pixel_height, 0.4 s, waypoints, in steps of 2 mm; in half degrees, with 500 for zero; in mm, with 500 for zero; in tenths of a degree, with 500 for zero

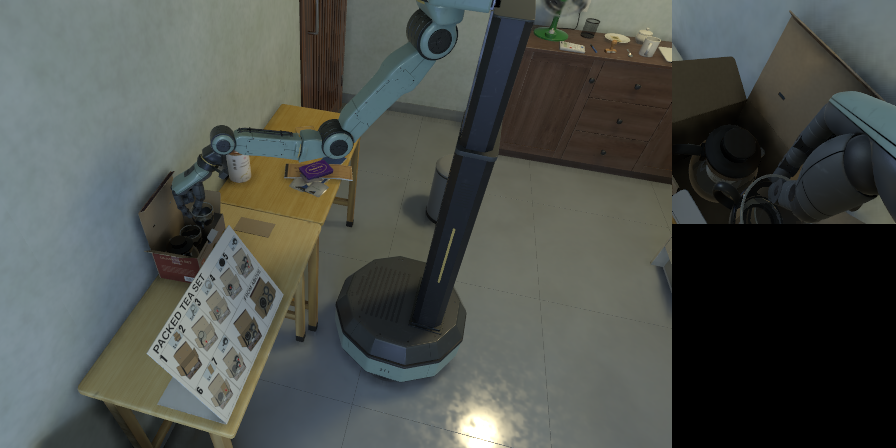R -416 983 1081, 1 100 -9, -97 -1 -26, 0, tips 19 50 148, 22 65 150, 8 54 76, -14 52 67. Base. Camera 1881, 3 68 73, 100 -4 0

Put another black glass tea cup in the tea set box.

R196228414500498501500t504526488i505475488m500499500r500499501
